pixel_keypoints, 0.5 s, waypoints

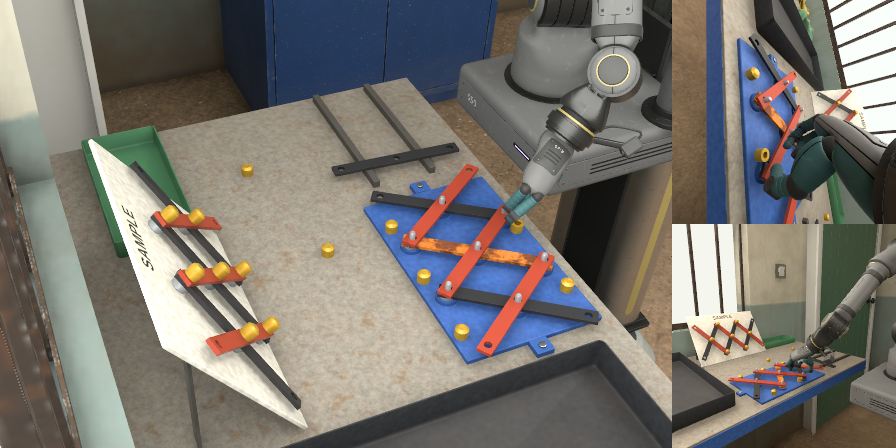R 240 -18 1216, -33 56 76, -55 54 -64, 15, tips 14 20 91, 14 58 92, 5 37 63. Base. Camera 830, 2 -75 -66

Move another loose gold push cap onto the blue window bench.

R719427519680494519668517517t500500500i500500500m500500500 B500500500
